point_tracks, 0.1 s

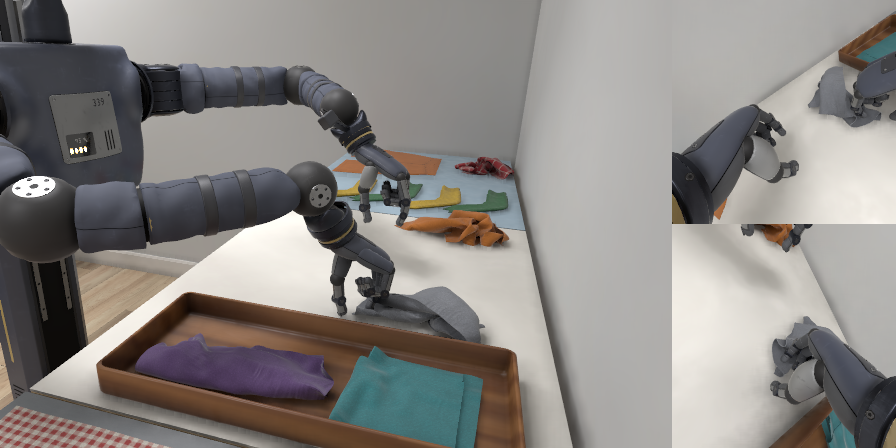R 33 127 776, -10 95 31, 89 -6 45, 20, tips 15 22 124, 16 72 126, 7 43 74, -10 40 66, -21 39 60. L 88 -12 913, -5 98 17, -93 -11 34, 29, tips 15 -16 124, 15 -77 125, 6 -43 74, -10 -40 66, -21 -39 59. Base. Camera 401, 4 -94 -34
0: (364.7, 232.0, 0.739)
1: (344.5, 305.6, 0.767)
2: (367.0, 302.3, 0.785)
3: (0.015, 0.022, 0.124)
4: (0.016, 0.072, 0.126)
5: (0.007, 0.043, 0.074)
6: (-0.010, 0.040, 0.066)
7: (-0.021, 0.039, 0.060)
10: (387.4, 150.8, 0.893)
11: (370.3, 215.1, 0.921)
12: (395.8, 217.7, 0.904)
13: (0.015, -0.016, 0.124)
14: (0.015, -0.077, 0.125)
15: (0.006, -0.043, 0.074)
16: (-0.010, -0.040, 0.066)
17: (-0.021, -0.039, 0.059)
base: (0.000, 0.000, 0.000)

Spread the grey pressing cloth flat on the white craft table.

0: (360.9, 231.2, 0.745)
1: (341.8, 304.9, 0.771)
2: (363.0, 300.7, 0.792)
4: (0.016, 0.071, 0.126)
7: (-0.022, 0.039, 0.059)
10: (387.6, 150.9, 0.893)
11: (370.4, 215.2, 0.921)
12: (396.1, 217.9, 0.904)
14: (0.015, -0.078, 0.125)
17: (-0.021, -0.039, 0.060)
